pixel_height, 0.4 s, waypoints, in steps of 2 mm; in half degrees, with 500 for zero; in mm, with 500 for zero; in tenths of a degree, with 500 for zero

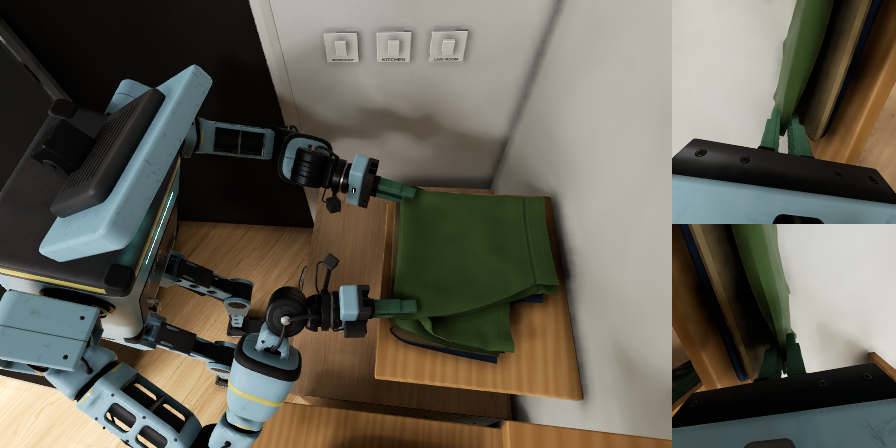R 53 695 238, 99 16 4, 16 -99 -2, 8. L 73 691 470, 94 16 -30, -15 99 3, 12. Base. Camera 1817, -9 86 51, 99 10 0

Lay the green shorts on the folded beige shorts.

R402308557501500502492 L403197558500499502494 B500500500
